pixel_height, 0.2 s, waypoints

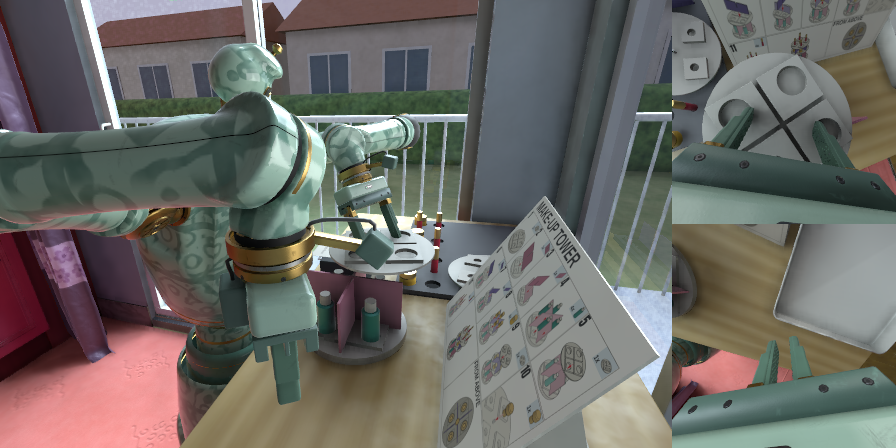R -56 257 258, 0 100 0, 26 0 -97, 17. L 79 295 651, 34 87 -37, -74 0 -67, 82. Base. Camera 469, -1 37 93, 100 4 0

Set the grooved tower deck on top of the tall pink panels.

R285377212500500500500 L361245176500517500494 B500500500
